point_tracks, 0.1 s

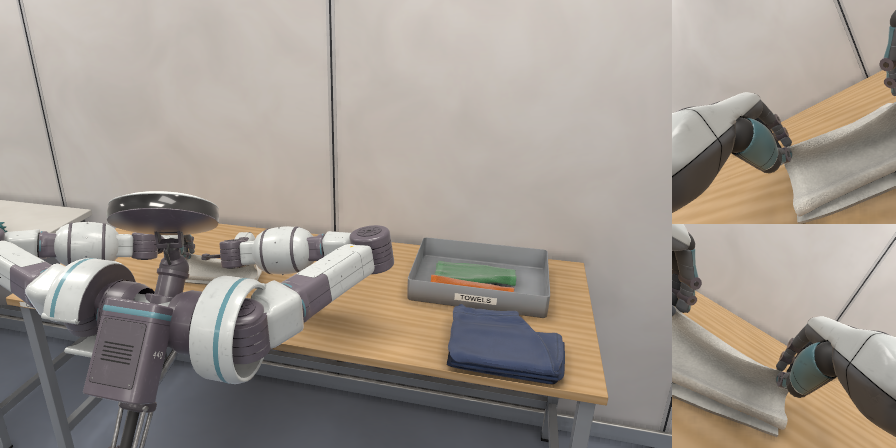R -310 125 2046, 4 58 81, 14 -81 57, 1, tips 22 49 152, 30 70 154, 6 70 154. L -530 103 2093, 18 58 79, -14 81 -56, 0, tips 23 -49 151, 30 -70 154, 6 -70 154. Base. Camera 1799, -2 -92 -40
0: (240.3, 239.5, 1.948)
1: (245.6, 261.3, 2.040)
2: (247.0, 256.1, 2.052)
3: (0.022, 0.049, 0.152)
4: (0.030, 0.070, 0.154)
5: (0.006, 0.070, 0.154)
10: (173.4, 232.8, 1.998)
11: (186.1, 254.2, 2.087)
12: (187.7, 249.4, 2.099)
13: (0.023, -0.049, 0.151)
14: (0.030, -0.070, 0.154)
15: (0.006, -0.070, 0.154)
base: (0.000, 0.000, 0.000)

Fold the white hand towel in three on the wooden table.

0: (240.8, 240.7, 1.953)
1: (246.4, 261.4, 2.047)
2: (247.7, 256.5, 2.058)
3: (0.022, 0.056, 0.149)
4: (0.030, 0.063, 0.151)
5: (0.006, 0.067, 0.152)
10: (173.7, 234.4, 2.002)
11: (186.9, 254.8, 2.094)
12: (188.4, 250.0, 2.105)
13: (0.023, -0.058, 0.149)
14: (0.030, -0.062, 0.151)
15: (0.006, -0.066, 0.152)
